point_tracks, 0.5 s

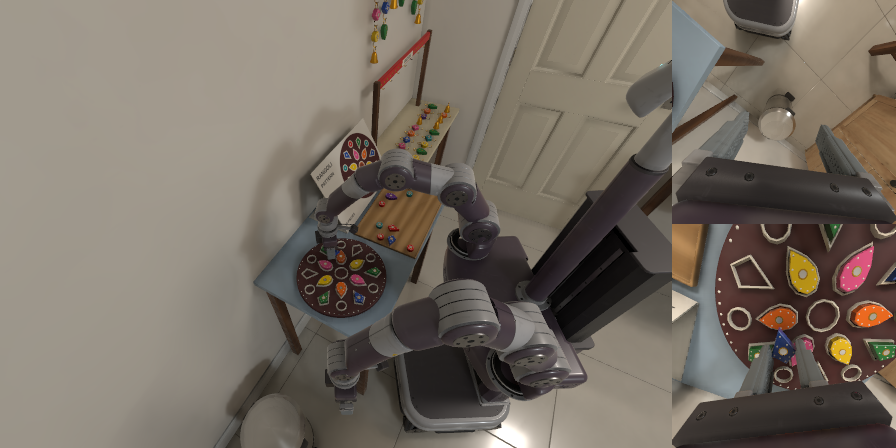R -20 102 1174, 5 64 76, 14 75 -64, 33. L 26 422 817, 5 65 76, 2 76 -65, 94. Base. Camera 1030, -5 -65 -76
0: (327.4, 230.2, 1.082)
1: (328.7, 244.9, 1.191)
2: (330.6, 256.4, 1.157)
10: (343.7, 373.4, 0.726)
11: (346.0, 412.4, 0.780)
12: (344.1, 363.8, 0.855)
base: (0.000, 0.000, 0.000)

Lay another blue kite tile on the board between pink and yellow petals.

0: (301.9, 247.4, 1.058)
1: (305.9, 264.7, 1.156)
2: (305.6, 269.4, 1.143)
10: (343.7, 373.6, 0.726)
11: (346.0, 412.5, 0.780)
12: (344.0, 363.9, 0.854)
